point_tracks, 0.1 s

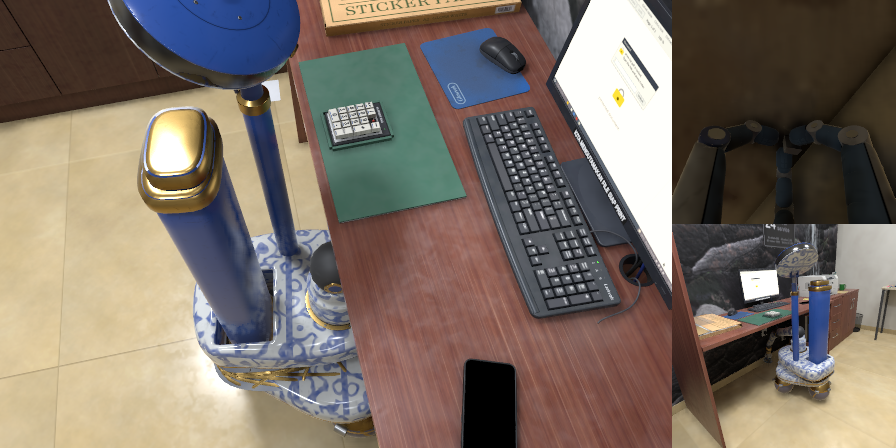R 613 386 1693, 18 49 85, 96 -26 -5, 15, tips 0 -15 133, 13 8 133, -14 8 133. Base. Camera 1672, -4 -52 -85
0: (548.2, 340.9, 1.590)
1: (536.7, 355.3, 1.694)
2: (548.3, 352.3, 1.692)
3: (0.000, -0.015, 0.133)
4: (0.013, 0.008, 0.133)
5: (-0.014, 0.008, 0.133)
base: (0.000, 0.000, 0.000)

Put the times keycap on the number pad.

0: (548.2, 340.9, 1.590)
1: (538.2, 354.9, 1.693)
2: (546.8, 352.7, 1.692)
3: (0.000, -0.011, 0.133)
4: (0.008, 0.005, 0.133)
5: (-0.009, 0.005, 0.133)
